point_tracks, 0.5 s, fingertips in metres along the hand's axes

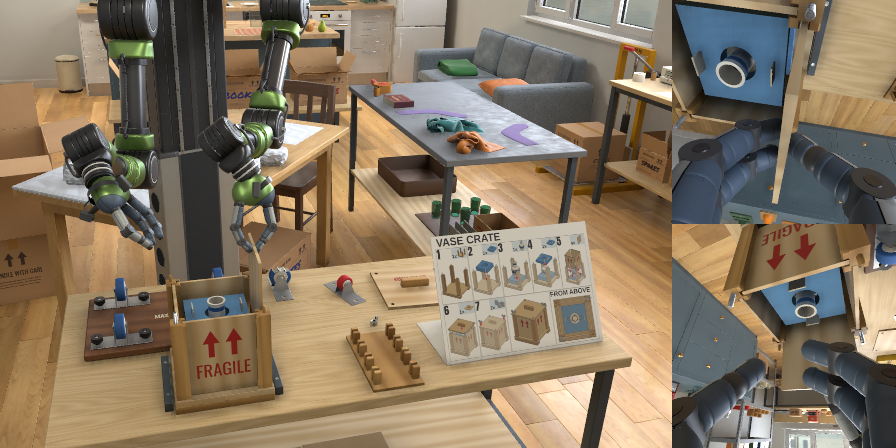R -376 30 1410, 62 75 21, 5 -31 95, 27, tips 0 -22 145, 12 21 147, -12 21 146. L -177 46 1486, 0 100 -3, 96 1 29, 0, tips 0 9 145, 12 -7 146, -12 -9 146. Base. Camera 952, 2 -92 -40
0: (107.8, 192.3, 1.384)
1: (145.3, 241.5, 1.388)
2: (152.2, 234.0, 1.432)
3 thumb: (0.000, -0.022, 0.145)
4 index: (0.012, 0.021, 0.147)
5 middle: (-0.012, 0.021, 0.146)
10: (252.3, 188.4, 1.490)
11: (256.6, 244.6, 1.489)
12: (247.2, 244.6, 1.483)
13 thumb: (0.000, 0.009, 0.145)
14 index: (0.012, -0.007, 0.146)
15 middle: (-0.012, -0.009, 0.146)
base: (0.000, 0.000, 0.000)

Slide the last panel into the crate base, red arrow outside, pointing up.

0: (107.9, 192.1, 1.385)
1: (145.3, 241.3, 1.388)
2: (152.3, 233.8, 1.433)
3 thumb: (0.000, -0.023, 0.145)
4 index: (0.012, 0.022, 0.147)
10: (253.6, 230.8, 1.531)
11: (257.7, 285.6, 1.530)
12: (248.7, 285.7, 1.524)
13 thumb: (0.000, -0.013, 0.134)
14 index: (0.012, 0.017, 0.132)
15 middle: (-0.012, 0.010, 0.137)
